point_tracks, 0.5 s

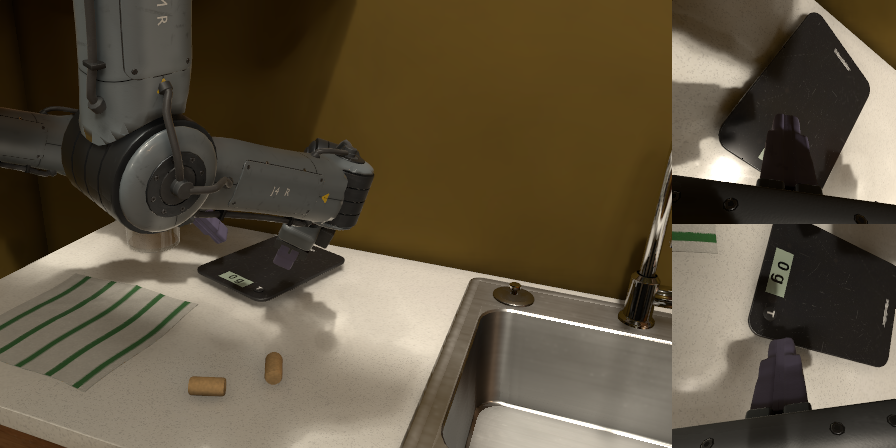R -78 53 975, -34 59 73, 27 -69 67, 0. L -198 14 1074, 45 59 67, 89 -30 -34, 0. Camera 506, 4 -93 -37
0: (308.0, 210.3, 0.887)
1: (281.8, 262.1, 0.968)
2: (286.1, 252.7, 0.982)
10: (173.8, 186.7, 0.994)
11: (222.8, 229.8, 1.071)
12: (213.0, 233.3, 1.077)

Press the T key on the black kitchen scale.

0: (303.4, 213.9, 0.892)
1: (277.8, 265.4, 0.973)
2: (282.1, 256.0, 0.987)
10: (183.7, 193.9, 1.018)
11: (230.9, 235.5, 1.095)
12: (221.2, 238.9, 1.101)
